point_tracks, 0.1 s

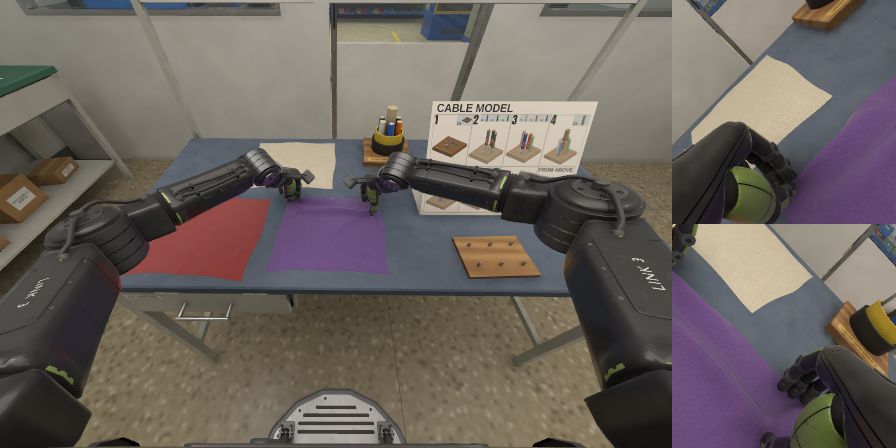R 98 -57 733, 0 66 75, -20 -74 65, 45, tips 15 17 124, 21 77 125, 4 77 125, -12 78 122, -27 80 109. L -127 -79 753, 1 63 78, -20 76 -61, 0, tips 16 -45 122, 22 -57 125, 4 -55 124, -13 -52 122, -28 -54 109. Base. Head 0 48. Camera 1322, 0 -67 -74
0: (372.5, 170.8, 0.643)
1: (371.1, 211.4, 0.712)
2: (364.9, 196.5, 0.754)
3: (0.015, 0.017, 0.124)
4: (0.021, 0.077, 0.125)
5: (0.004, 0.077, 0.125)
6: (-0.012, 0.078, 0.122)
7: (-0.027, 0.080, 0.109)
10: (287.0, 165.5, 0.659)
11: (292.4, 199.5, 0.747)
12: (294.4, 194.9, 0.759)
13: (0.016, -0.045, 0.122)
14: (0.022, -0.057, 0.125)
15: (0.004, -0.055, 0.124)
16: (-0.013, -0.052, 0.122)
17: (-0.028, -0.054, 0.109)
base: (0.000, 0.000, 0.000)
head: (0.001, 0.837)

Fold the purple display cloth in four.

0: (372.3, 172.7, 0.647)
1: (370.3, 211.2, 0.720)
2: (365.5, 199.6, 0.753)
3: (0.016, 0.031, 0.122)
4: (0.021, 0.070, 0.125)
5: (0.004, 0.073, 0.124)
6: (-0.012, 0.073, 0.122)
7: (-0.027, 0.074, 0.109)
10: (287.1, 165.8, 0.660)
11: (292.5, 199.8, 0.747)
12: (294.5, 195.2, 0.760)
13: (0.017, -0.060, 0.115)
14: (0.020, -0.045, 0.121)
15: (0.005, -0.052, 0.123)
